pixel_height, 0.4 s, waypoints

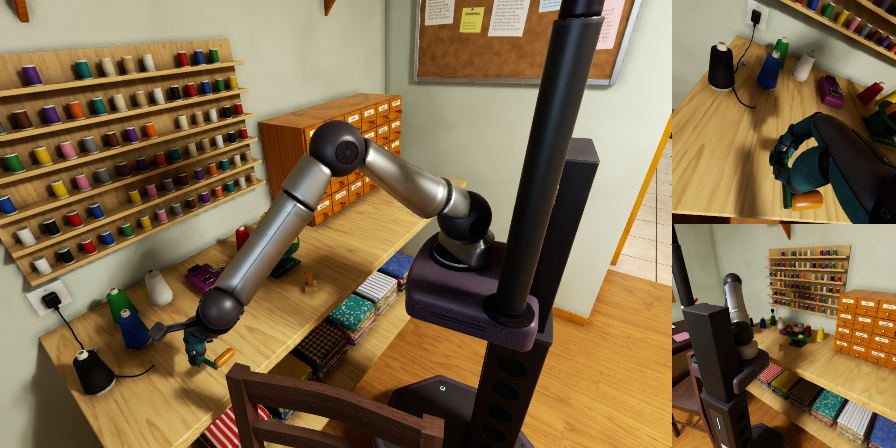R -354 610 512, -20 97 -13, -59 -1 81, 13, tips 14 35 124, 24 62 126, 6 63 125, -10 43 56, -22 42 51. Base. Camera 708, -3 49 87, 100 7 0

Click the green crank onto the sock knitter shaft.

R240322138502503497487t505525489i497483493m500490496r500500500l500500500 B500500500
